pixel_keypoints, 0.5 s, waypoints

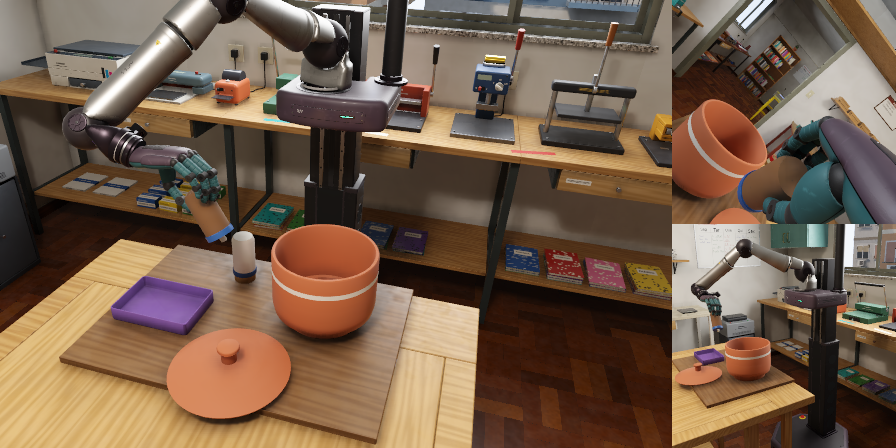R -251 -46 958, 47 85 22, 87 -41 -28, 42, tips 15 19 124, 21 75 125, 4 77 126, -12 68 121, -27 71 109. Base. Camera 717, 4 -87 -49

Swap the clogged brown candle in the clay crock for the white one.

R288436555333507546329503518t502533490i499483496m501489497r500498499l500500500 B500500500
